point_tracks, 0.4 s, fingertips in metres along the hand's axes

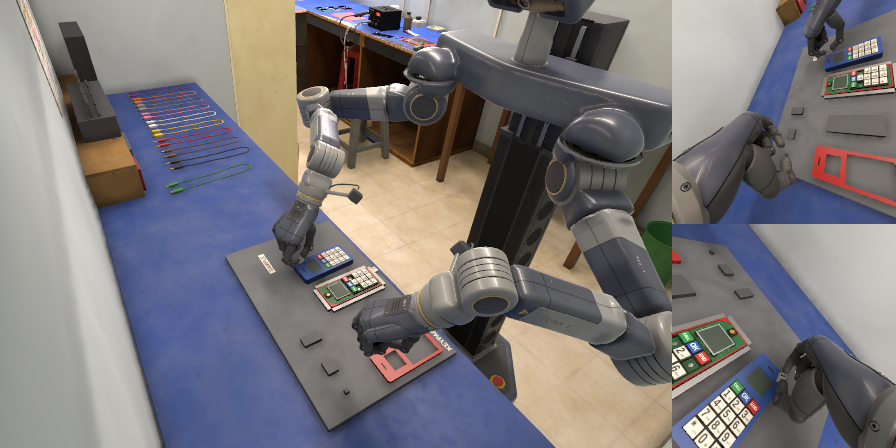R -85 84 925, -3 79 61, -60 47 -65, 3, tips 17 33 106, 18 59 108, 6 43 64, -10 41 58, -21 41 52. L 76 203 673, -4 79 61, 95 22 -22, 7, tips 18 -31 106, 18 -63 107, 7 -43 74, -10 -40 66, -22 -39 60. Base. Camera 673, 4 -79 -61
0: (296.5, 217.7, 0.852)
1: (301.2, 257.1, 0.932)
2: (294.6, 262.5, 0.917)
3 thumb: (0.017, 0.033, 0.106)
4 index: (0.018, 0.059, 0.108)
5 middle: (0.006, 0.043, 0.064)
6 ring: (-0.010, 0.041, 0.058)
7 little: (-0.021, 0.041, 0.052)
10: (389.7, 296.0, 0.599)
11: (388.6, 347.4, 0.670)
12: (372.9, 342.9, 0.676)
13 thumb: (0.018, -0.031, 0.106)
14 index: (0.018, -0.063, 0.107)
15 middle: (0.007, -0.043, 0.074)
16 ring: (-0.010, -0.040, 0.066)
17 little: (-0.022, -0.039, 0.060)
base: (0.000, 0.000, 0.000)

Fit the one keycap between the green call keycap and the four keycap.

0: (332.0, 231.1, 0.820)
1: (331.5, 269.8, 0.902)
2: (331.9, 276.5, 0.886)
3 thumb: (0.018, 0.038, 0.104)
4 index: (0.019, 0.055, 0.105)
5 middle: (0.006, 0.045, 0.063)
6 ring: (-0.010, 0.042, 0.056)
10: (389.7, 295.8, 0.599)
11: (388.7, 347.3, 0.670)
12: (373.0, 342.7, 0.675)
13 thumb: (0.018, -0.031, 0.107)
17 little: (-0.021, -0.039, 0.059)
